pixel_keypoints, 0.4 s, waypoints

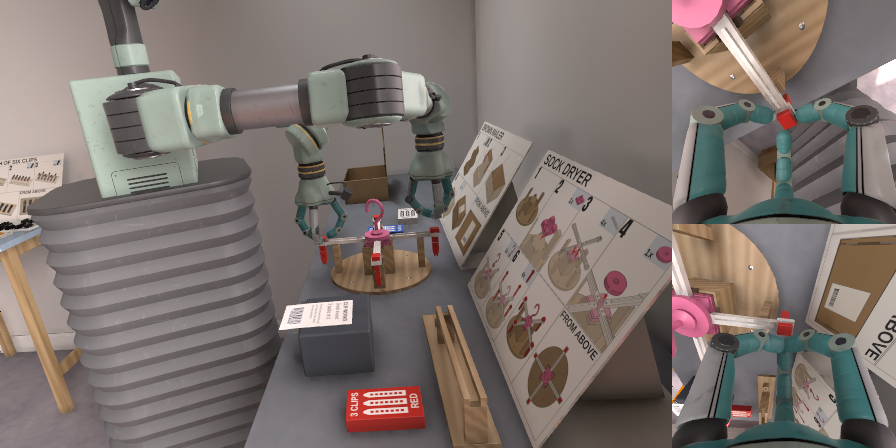R 213 -15 971, 12 94 31, 88 4 -47, 0, tips 0 -7 132, 6 4 133, -7 5 132. L -33 37 1019, 13 94 30, -13 32 -94, 27, tips 0 23 133, 18 -11 133, -18 -10 132. Base. Camera 431, -12 -94 -31

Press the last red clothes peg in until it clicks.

R592397483589479485601480482t500495502i505504502m495503502 L477441498482523495486511501t500500500i501500500m498499500 B500500500
